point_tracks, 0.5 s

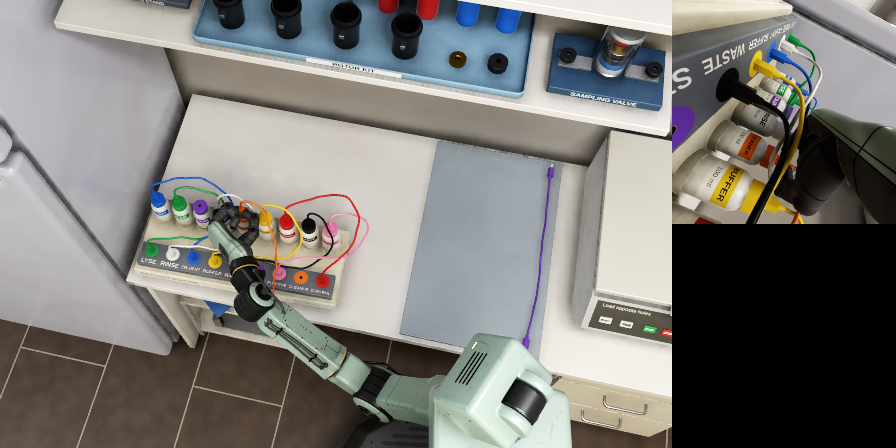R -219 -39 1804, 32 -76 56, -94 -33 9, 0, tips 20 43 128, 24 68 132, 8 53 79, -13 50 70. Base. Camera 2530, -2 -41 -91
0: (221.1, 246.4, 1.737)
1: (245.9, 207.9, 1.803)
2: (238.0, 205.1, 1.805)
3: (0.020, 0.043, 0.128)
4: (0.024, 0.068, 0.132)
5: (0.008, 0.053, 0.079)
6: (-0.013, 0.050, 0.070)
base: (0.000, 0.000, 0.000)

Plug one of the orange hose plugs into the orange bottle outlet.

0: (222.0, 246.4, 1.740)
1: (249.1, 209.0, 1.806)
2: (236.4, 204.5, 1.809)
3: (0.023, 0.035, 0.129)
4: (0.023, 0.080, 0.130)
5: (0.008, 0.053, 0.088)
6: (-0.013, 0.048, 0.079)
